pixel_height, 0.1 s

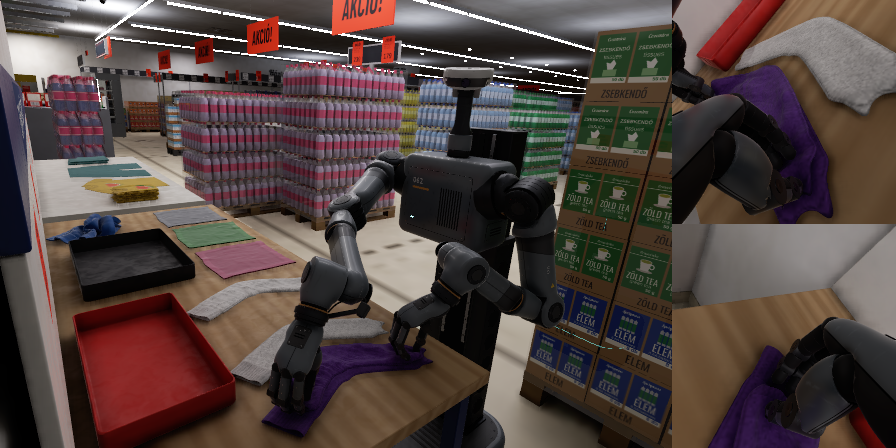R -40 511 584, 0 100 1, -43 1 -90, 18, tips 17 29 124, 25 64 125, 6 64 125, -14 64 121. L 186 511 761, 0 100 0, 98 0 22, 19, tips 17 -29 124, 25 -64 125, 6 -64 125, -14 -64 121. Base. Camera 537, 1 29 96, 100 -4 0

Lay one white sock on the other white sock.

R300399025500500500506t500495500i501505500m500505500r499505500 L409346025500500500506t500505500i501495500m500495500r499495500
